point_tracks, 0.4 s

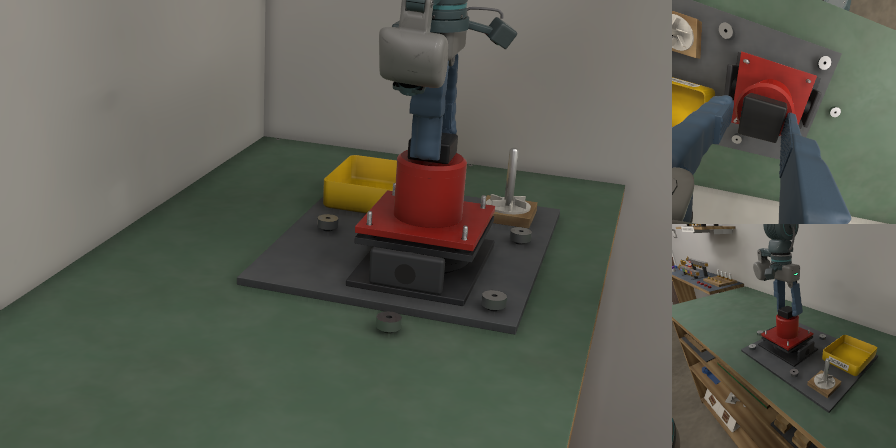R 101 -86 1135, -4 93 36, -31 33 -89, 61. Camera 488, 4 -93 -36
0: (433.7, 38.6, 1.092)
1: (433.9, 136.7, 1.171)
2: (416.8, 155.7, 1.099)

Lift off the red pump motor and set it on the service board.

0: (434.5, 41.1, 1.096)
1: (430.5, 143.1, 1.157)
2: (422.0, 152.8, 1.121)
